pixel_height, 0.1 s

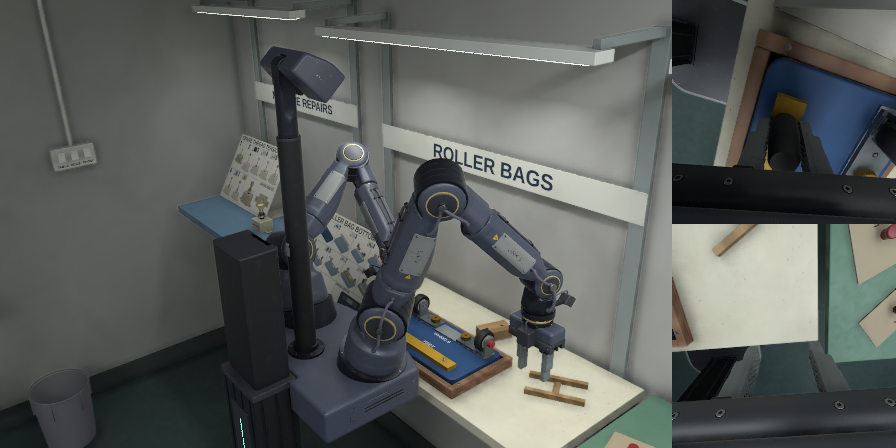R 383 848 1165, 0 100 0, 57 0 -82, 50. L 119 961 1554, 0 100 0, 66 0 75, 28. Base. Camera 1030, -2 38 92, 100 6 0

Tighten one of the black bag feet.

R533368182500500500500 L396324068500516500511 B500500500
